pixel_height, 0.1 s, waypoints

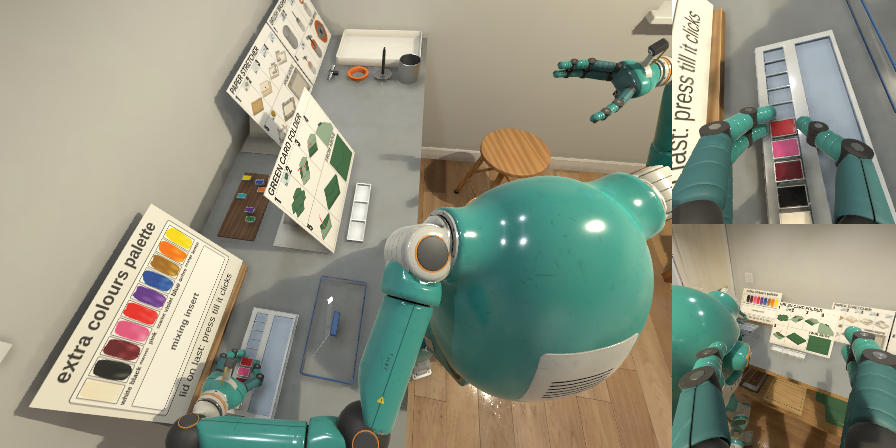R 501 458 610, -98 11 -16, -17 -12 98, 126, tips 0 -75 146, 12 74 147, -12 74 147. L -272 813 130, 9 76 64, 92 18 -35, 26, tips 0 22 145, 12 -16 145, -12 -25 147. Base. Camera 847, -6 84 54, 100 7 0

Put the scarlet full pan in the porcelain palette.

R579091388500500500500 L245359038500499500508t500506501i500492501m500499500 B500499500
